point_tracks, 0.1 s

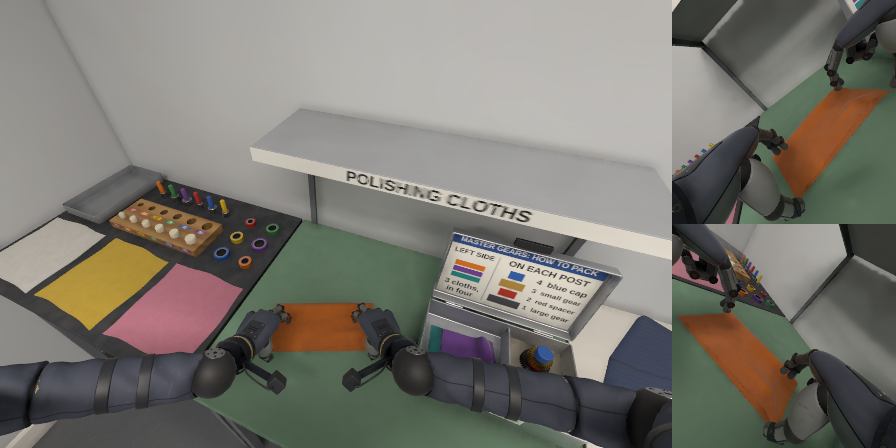R 68 265 695, -8 54 84, -30 -81 50, 70, tips 15 4 124, 24 89 125, 6 90 125, -10 41 66, -21 39 60. L -138 267 689, 9 55 83, -30 81 -50, 70, tips 15 -4 124, 24 -89 125, 6 -89 125, -10 -41 66, -21 -39 60. Head 0 43. Camera 721, 0 -73 -68
0: (373.0, 321.7, 0.595)
1: (370.4, 354.7, 0.673)
2: (357.0, 316.4, 0.718)
3: (0.015, 0.004, 0.124)
4: (0.024, 0.089, 0.125)
5: (0.006, 0.090, 0.125)
6: (-0.010, 0.041, 0.066)
7: (-0.021, 0.039, 0.060)
10: (261.2, 323.3, 0.589)
11: (268.2, 356.6, 0.667)
12: (283.8, 318.0, 0.712)
13: (0.015, -0.004, 0.124)
14: (0.024, -0.089, 0.125)
15: (0.006, -0.089, 0.125)
16: (-0.010, -0.041, 0.066)
17: (-0.021, -0.039, 0.060)
head: (0.000, 0.750)

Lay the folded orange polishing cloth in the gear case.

0: (372.0, 319.6, 0.578)
1: (370.6, 354.6, 0.654)
2: (353.9, 316.5, 0.699)
6: (-0.010, 0.041, 0.065)
10: (252.1, 322.2, 0.569)
11: (259.5, 357.8, 0.645)
12: (277.3, 318.4, 0.691)
14: (0.024, -0.090, 0.125)
15: (0.006, -0.090, 0.125)
17: (-0.021, -0.039, 0.059)
